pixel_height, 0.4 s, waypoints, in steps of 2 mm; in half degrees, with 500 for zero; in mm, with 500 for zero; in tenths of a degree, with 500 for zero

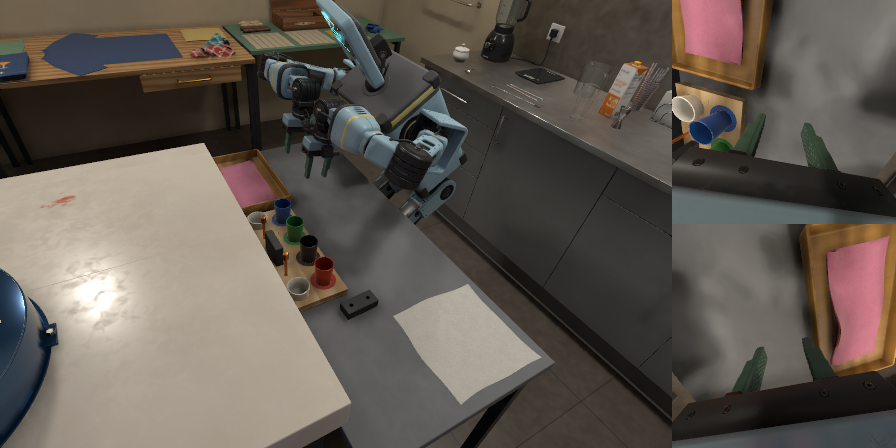R -91 694 1206, -15 99 -7, -86 -17 -47, 50. L -15 694 1061, -15 98 -9, 87 17 47, 51. Base. Camera 1604, 5 65 76, 100 -7 0

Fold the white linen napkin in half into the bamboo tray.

R334166445509500483500 L359193445510499482500 B500502500
